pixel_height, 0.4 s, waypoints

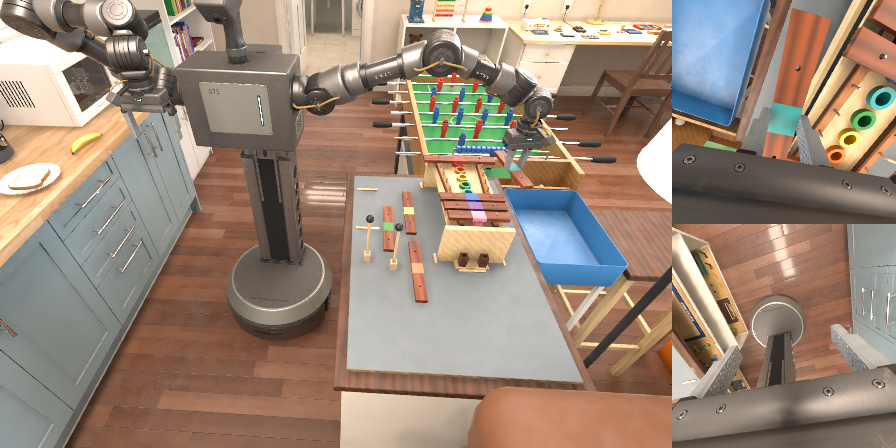R -487 485 901, 0 100 0, -99 0 12, 110. L 573 650 1000, 0 100 0, -99 0 -11, 33. Base. Camera 866, 0 67 74, 100 0 0

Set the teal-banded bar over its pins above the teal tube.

R156133381 L500167219500446500492 B500500500
